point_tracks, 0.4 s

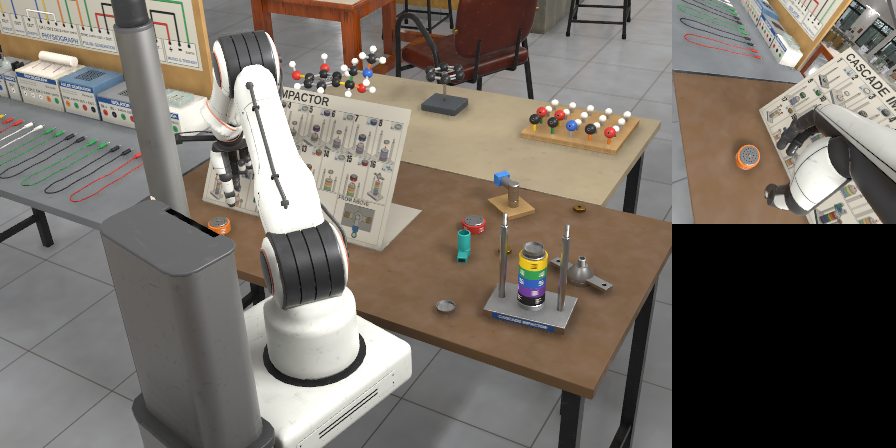R -258 -83 2016, 7 86 51, -10 -50 86, 62, tips 21 25 177, 34 108 178, 9 108 178, -14 56 93, -30 56 84. Base. Camera 1083, -7 -85 -52
0: (223.0, 144.9, 1.955)
1: (229.7, 197.2, 1.981)
2: (229.9, 181.6, 2.051)
3: (0.021, 0.025, 0.177)
4: (0.034, 0.108, 0.178)
5: (0.009, 0.108, 0.178)
6: (-0.014, 0.056, 0.093)
7: (-0.030, 0.056, 0.084)
base: (0.000, 0.000, 0.000)

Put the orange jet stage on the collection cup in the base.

0: (208.6, 162.1, 2.009)
1: (215.2, 212.7, 2.036)
2: (216.2, 196.7, 2.106)
3: (0.021, 0.024, 0.177)
6: (-0.014, 0.057, 0.093)
